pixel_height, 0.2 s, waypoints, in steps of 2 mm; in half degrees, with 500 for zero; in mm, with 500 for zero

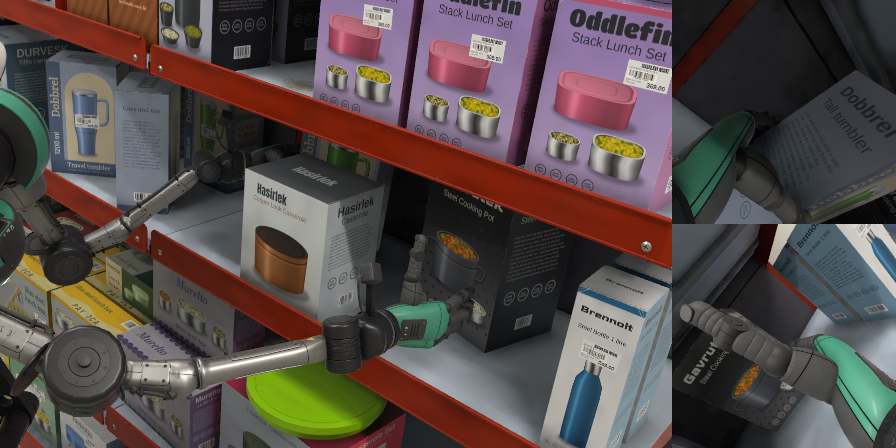R 199 570 1051, 17 3 99, 98 5 -17, 76, tips 123 19 41, 23 111 122, 4 108 126, -12 104 122, -29 103 103. L 9 546 1500, 95 1 -31, -31 -1 -95, 96, tips 13 18 120, 21 -109 122, 4 -107 126, -13 -109 120, -28 -101 104. Camera 1832, 4 41 91, 100 -10 0

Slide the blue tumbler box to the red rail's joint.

R427287631500500500499t501500500i500500499m500500500r500500500l501501499 L307161643499500500499t501483504i499521505m501519501r500504502l500502501
